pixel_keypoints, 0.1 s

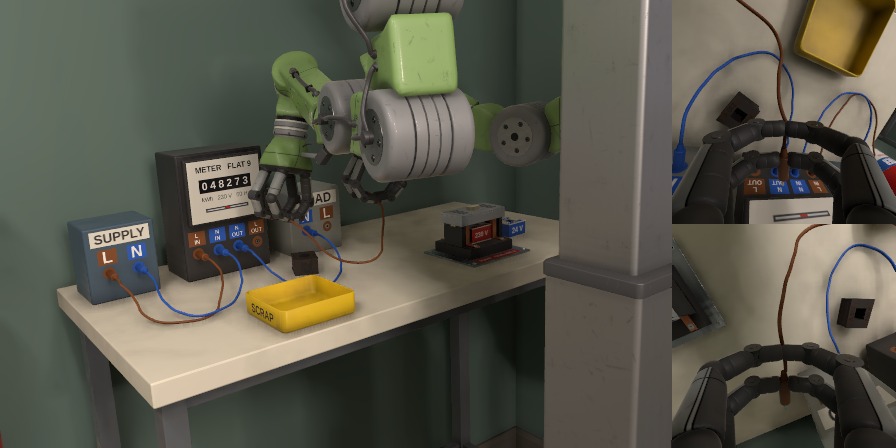R 70 -39 1294, -7 98 21, -97 -1 -25, 0, tips 19 -6 129, 18 3 129, -18 11 129, -18 -11 128. L -98 -2 1185, -12 99 5, -60 -3 -80, 0, tips 18 6 129, 18 -4 130, -18 -11 129, -18 11 129. Base. Camera 1218, -6 -97 -23

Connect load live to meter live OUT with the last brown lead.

R525398505523490502515491499t500519484i500471473m500471476r500529476 L454418513437517517445518514t500480484i500529472m500529475r500470476 B500500500
